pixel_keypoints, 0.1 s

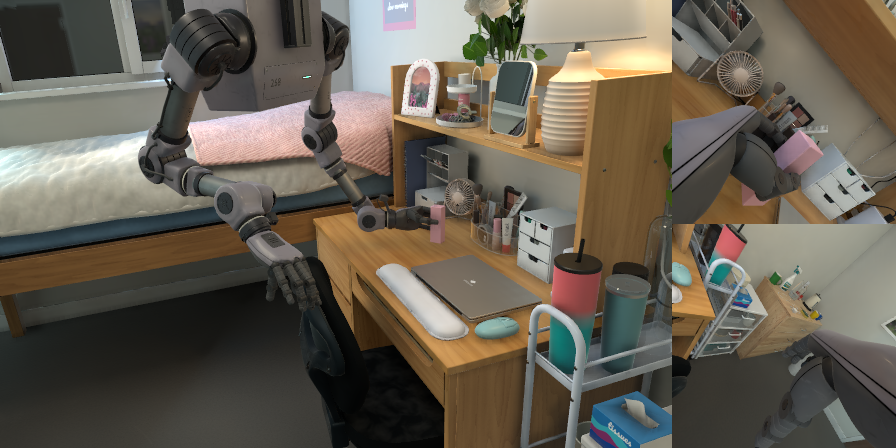R -88 145 999, 11 98 14, 78 1 -63, 96, tips 15 -12 123, 26 105 124, 5 106 125, -16 106 122, -40 102 103. L 323 -14 1608, 78 25 -57, -62 31 -72, 25, tips 16 -23 124, 22 -63 125, 5 -63 125, -12 -62 122, -31 -60 110. Base. Camera 1434, -6 -94 -34

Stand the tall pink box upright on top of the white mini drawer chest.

R447520500 L573473479605488484609484478t500487497i500506498m500502500r500502500l501501500 B500500500
